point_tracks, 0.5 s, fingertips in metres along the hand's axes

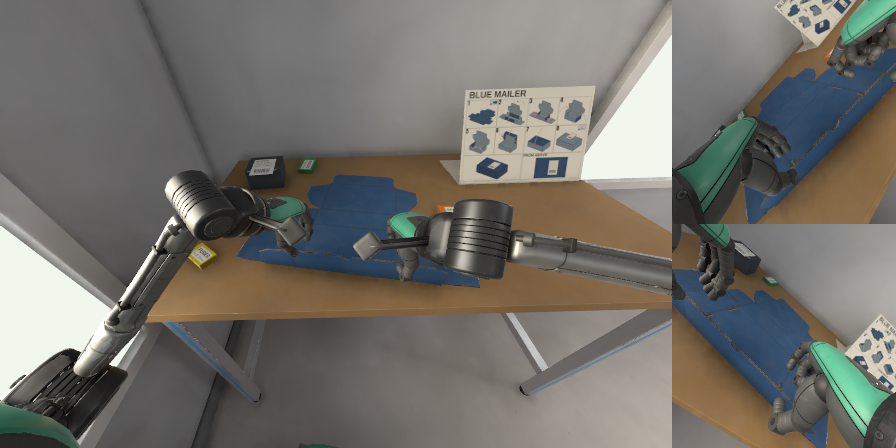R 115 64 431, 1 65 76, -8 -75 65, 28, tips 16 17 107, 16 77 108, 6 44 74, -10 40 66, -21 39 59. L -74 38 450, 9 66 74, -41 71 -58, 26, tips 15 -26 125, 21 -67 125, 4 -67 126, -12 -68 122, -27 -69 109. Base. Camera 419, -3 -76 -65
0: (409.9, 213.6, 0.341)
1: (398.0, 267.4, 0.416)
2: (391.6, 246.1, 0.447)
3 thumb: (0.016, 0.017, 0.107)
4 index: (0.016, 0.077, 0.108)
5 middle: (0.006, 0.044, 0.074)
6 ring: (-0.010, 0.040, 0.066)
7 little: (-0.021, 0.039, 0.059)
10: (282.3, 197.2, 0.361)
11: (292.4, 250.8, 0.437)
12: (304.0, 233.4, 0.463)
13 thumb: (0.015, -0.026, 0.125)
14 index: (0.021, -0.067, 0.125)
15 middle: (0.004, -0.067, 0.126)
16 ring: (-0.012, -0.068, 0.122)
17 little: (-0.027, -0.069, 0.109)
base: (0.000, 0.000, 0.000)

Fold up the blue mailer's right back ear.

0: (423.8, 199.9, 0.336)
1: (407.9, 254.4, 0.416)
2: (398.7, 233.7, 0.445)
3 thumb: (0.016, 0.017, 0.106)
10: (293.3, 179.1, 0.369)
11: (290.1, 241.6, 0.436)
12: (322.2, 212.9, 0.480)
13 thumb: (0.015, 0.000, 0.125)
14 index: (0.021, -0.094, 0.125)
15 middle: (0.004, -0.095, 0.126)
16 ring: (-0.012, -0.093, 0.122)
17 little: (-0.028, -0.095, 0.107)
